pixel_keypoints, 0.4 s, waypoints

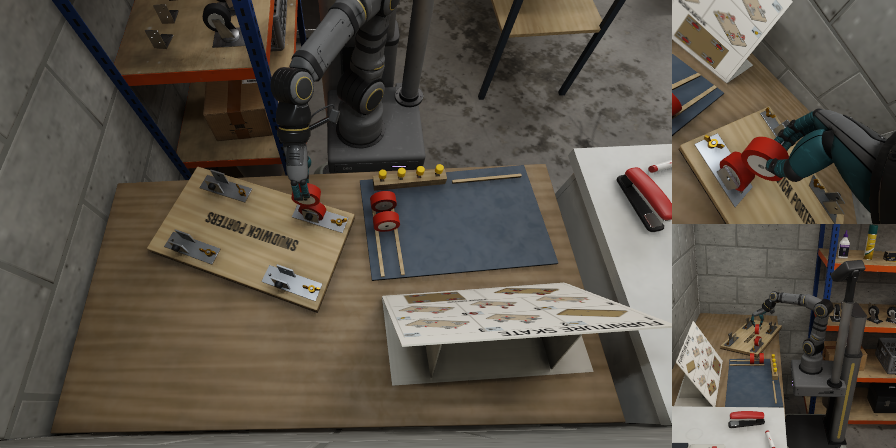R -68 -78 841, 6 45 89, -10 89 -44, 19, tips 13 22 104, 20 53 106, 6 54 105. Base. Camera 890, -5 -44 -90

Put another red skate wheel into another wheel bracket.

R382360549401405538397418547t502519493i498489497m499490496 B500500500
